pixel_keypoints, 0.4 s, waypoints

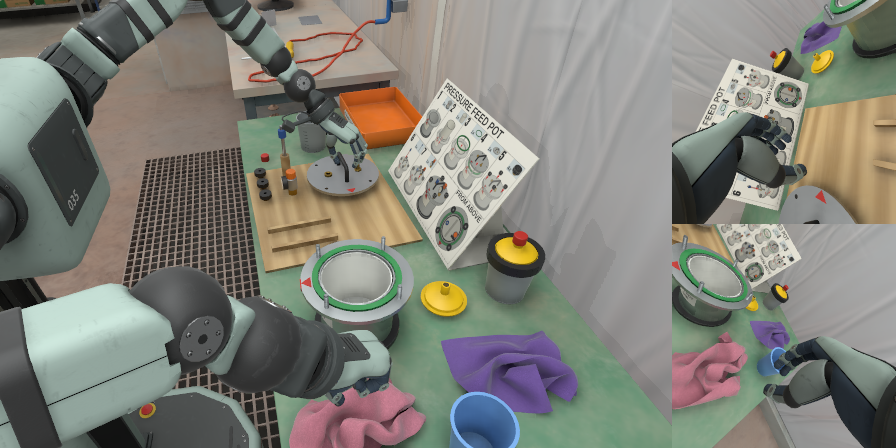R 18 184 499, 3 77 64, 84 -37 41, 22, tips 13 22 105, 20 56 105, 5 56 105, -8 34 56. L 24 -149 1056, 11 74 67, -92 -18 35, 33, tips 13 -16 104, 18 -63 105, 3 -62 105, -10 -63 102. Camera 719, -3 -77 -63

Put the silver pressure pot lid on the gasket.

R514642500497760498531728501t500500500i500500500m500499500r500500500 L504319588494386571517383588t500500500i500500500m500500500
